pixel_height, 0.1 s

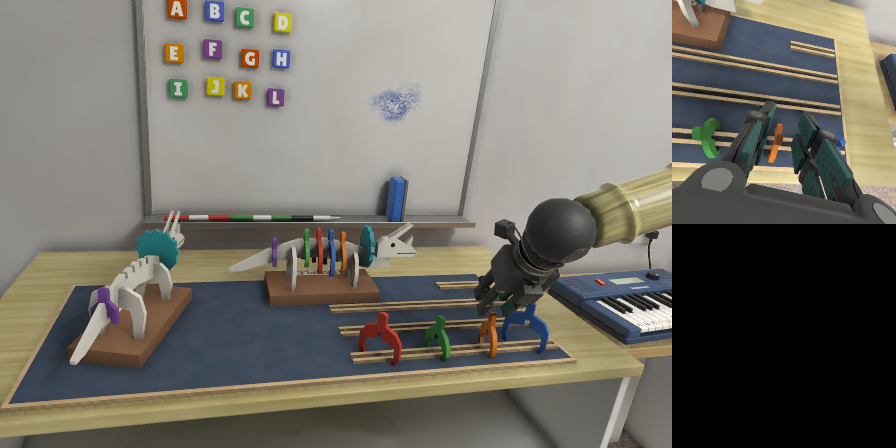R 310 377 754, -4 79 62, 100 0 7, 32. Base. Camera 485, 3 33 94, 100 -8 0

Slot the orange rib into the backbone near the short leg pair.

R492302098500500500500 B500500500
